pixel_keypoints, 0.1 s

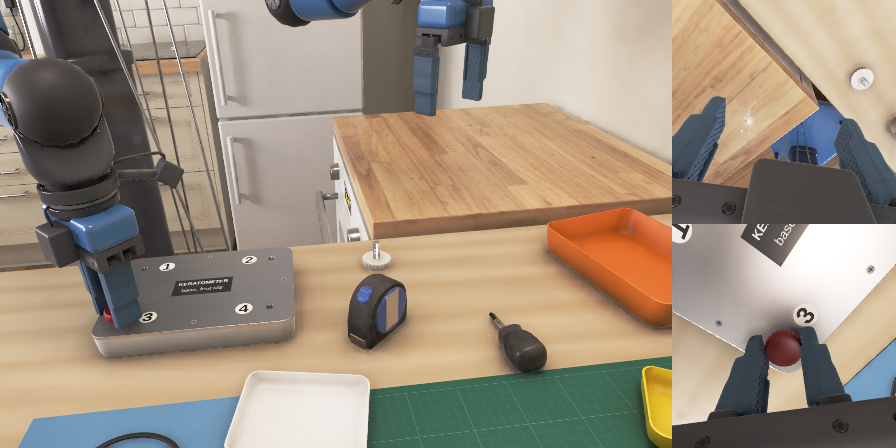R -239 90 535, 4 88 47, 78 26 -57, 29. L 155 -171 665, 4 88 47, -74 34 -58, 94. Base. Camera 371, -4 -88 -47

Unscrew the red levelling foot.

R251473501264617483300622519 L619166501 B500500500
